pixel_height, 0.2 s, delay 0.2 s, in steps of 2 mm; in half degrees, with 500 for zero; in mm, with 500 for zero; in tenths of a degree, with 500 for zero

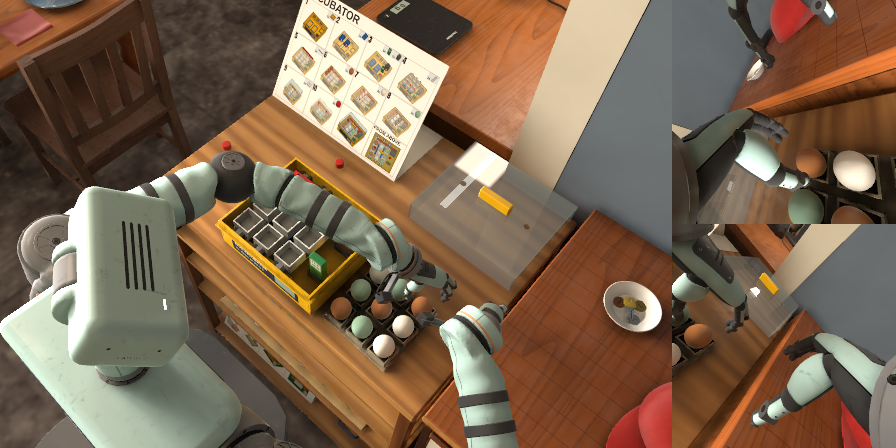R 254 1005 423, 0 100 0, 68 0 74, 81, tips 12 -9 103, 18 87 105, 3 88 105. L 179 1067 526, 0 100 1, -100 0 -1, 56, tips 12 -5 105, 18 -74 106, 4 -74 106. Base. Camera 1999, 0 84 55, 100 0 0

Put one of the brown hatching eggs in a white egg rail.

R477332497t500500500i500500499m500500500 L423300455499500499501t500500500i500501500m500500500 B500500500
